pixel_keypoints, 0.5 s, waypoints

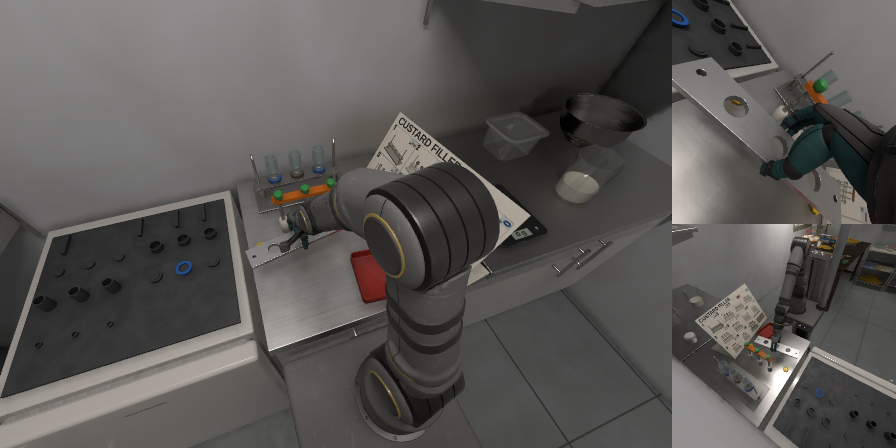R -91 32 738, 0 62 78, -48 -69 55, 47, tips 13 8 105, 20 68 105, 5 68 105. Base. Head -19 52. Camera 691, 0 -62 -78

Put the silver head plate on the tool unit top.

R462502592470553588462532574t502538490i497478495m500481495 B500500500
